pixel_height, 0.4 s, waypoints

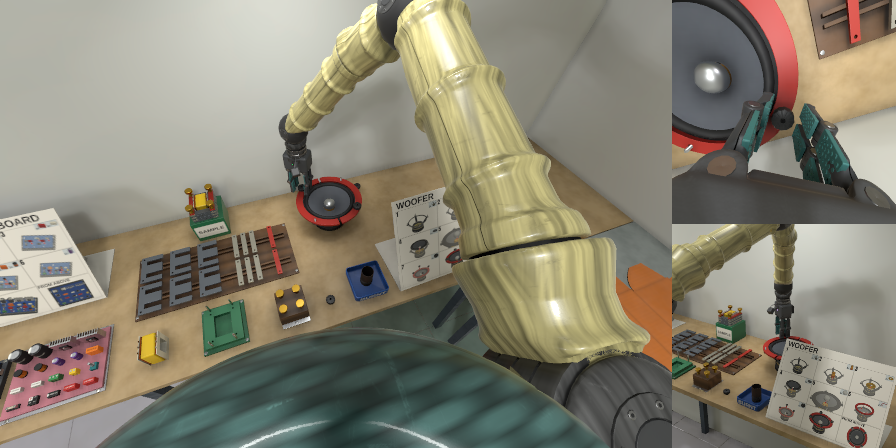R -124 716 732, 0 100 0, -96 0 28, 37. Base. Head -19 52. Camera 848, 0 79 62, 100 0 0

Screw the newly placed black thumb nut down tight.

R300185131500399500500 B500500500
